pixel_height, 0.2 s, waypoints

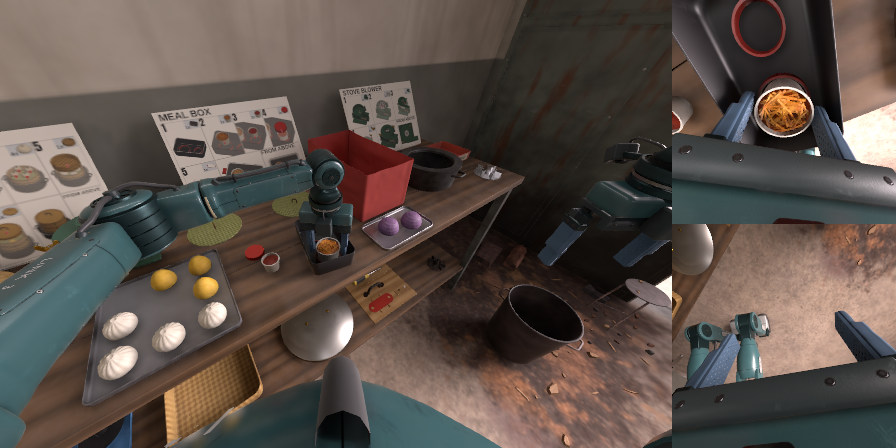R 392 264 233, 0 100 0, 100 0 -2, 110. L -20 399 383, 1 100 0, 99 -1 -13, 66. Base. Head 1 40. Camera 438, 0 65 76, 100 0 0

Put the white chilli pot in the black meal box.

L327246039500500500507 B500500500 E500500
